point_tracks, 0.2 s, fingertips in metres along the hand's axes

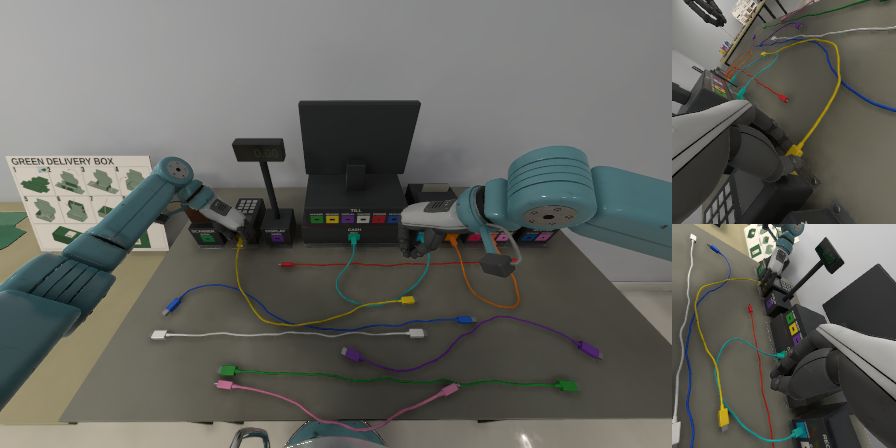R 144 52 426, 3 68 73, -73 -49 48, 0, tips 15 42 124, 22 51 126, 5 50 125. L -268 45 627, -1 64 77, -98 -16 12, 9, tips 19 -35 124, 20 -61 125, 4 -58 125. Base. Head 0 46. Camera 519, 0 -70 -71
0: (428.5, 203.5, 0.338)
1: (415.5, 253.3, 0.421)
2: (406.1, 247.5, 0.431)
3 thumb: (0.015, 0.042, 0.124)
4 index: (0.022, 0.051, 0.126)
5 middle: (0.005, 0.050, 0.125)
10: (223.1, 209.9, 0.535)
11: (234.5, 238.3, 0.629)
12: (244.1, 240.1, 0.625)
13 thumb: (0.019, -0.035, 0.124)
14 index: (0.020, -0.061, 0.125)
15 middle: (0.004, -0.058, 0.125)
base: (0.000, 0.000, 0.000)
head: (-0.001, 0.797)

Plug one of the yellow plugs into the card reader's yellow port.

0: (427.6, 202.9, 0.340)
1: (414.9, 252.6, 0.423)
2: (405.6, 246.8, 0.433)
3 thumb: (0.016, 0.045, 0.123)
4 index: (0.022, 0.049, 0.125)
5 middle: (0.005, 0.049, 0.125)
10: (223.6, 207.5, 0.541)
11: (236.4, 235.5, 0.636)
12: (243.1, 236.7, 0.634)
13 thumb: (0.019, -0.064, 0.111)
14 index: (0.020, -0.040, 0.117)
15 middle: (0.004, -0.047, 0.120)
head: (0.001, 0.797)
